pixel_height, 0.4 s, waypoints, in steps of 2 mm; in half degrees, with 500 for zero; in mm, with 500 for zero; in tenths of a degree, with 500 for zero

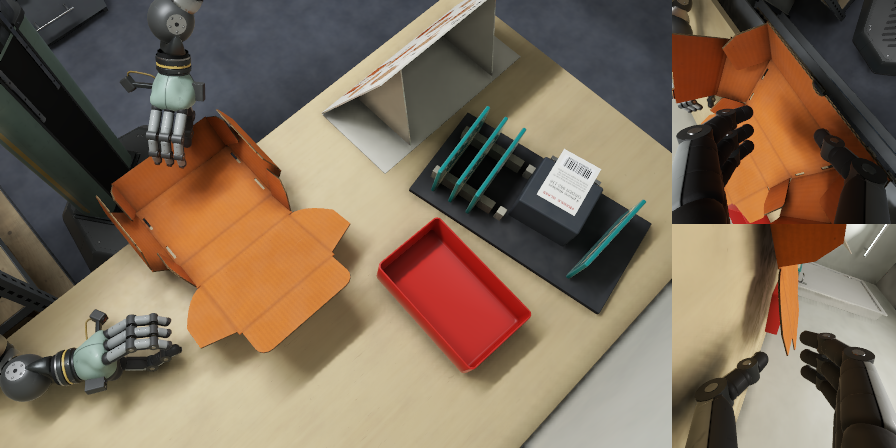R -295 951 142, 97 1 25, -8 -93 35, 36, tips 0 -28 145, 23 27 147, 0 26 146, -23 27 146. L -303 928 503, -10 78 -62, 12 63 77, 70, tips 0 44 145, 23 -43 147, 0 -43 147, -23 -43 147. Base. Camera 1838, 0 94 35, 100 1 0

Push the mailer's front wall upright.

R166342443500501500501t500500500i500500500m500500500r500500500 L176148457500500500510t500507500i500494500m500494500r500494500 B500500500
